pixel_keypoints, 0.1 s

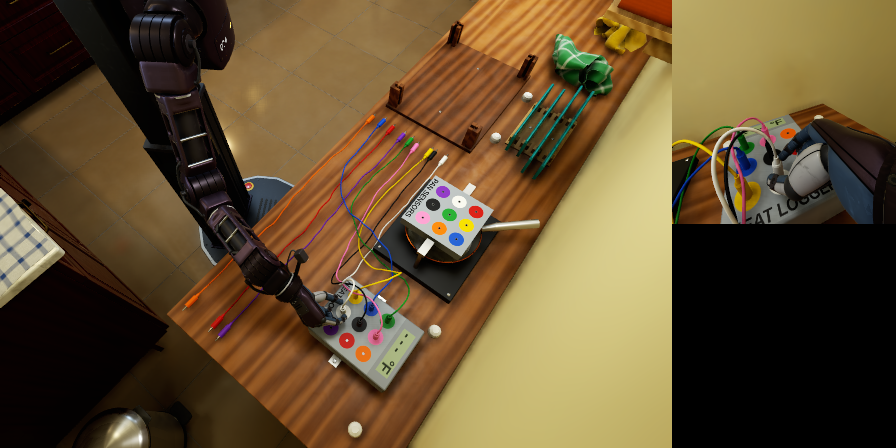R 10 187 861, 75 12 65, 24 87 -44, 11, tips 14 23 104, 13 57 105, 6 37 55, -8 35 49, -18 35 45. Base. Camera 942, -2 -46 -89

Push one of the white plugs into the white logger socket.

R459627499502613501506638498t500498500i499500500m500499505r500499503l501498504 B500500500
